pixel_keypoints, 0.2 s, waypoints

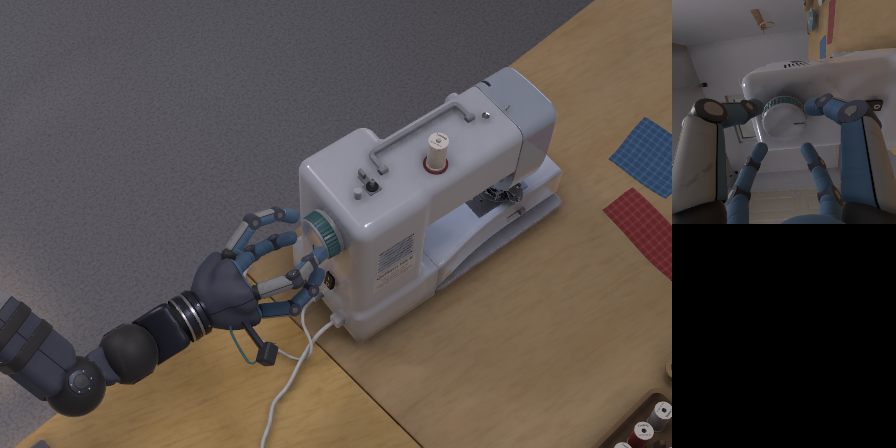R -43 30 1404, 81 -50 32, -46 -21 86, 69, tips 0 -42 146, 42 0 146, 0 42 146, -42 0 146. Base. Camera 1434, 0 -53 -85

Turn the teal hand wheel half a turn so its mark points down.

R340649485443592475404556496t500485500i516500500m500516500r484500500 B500500500
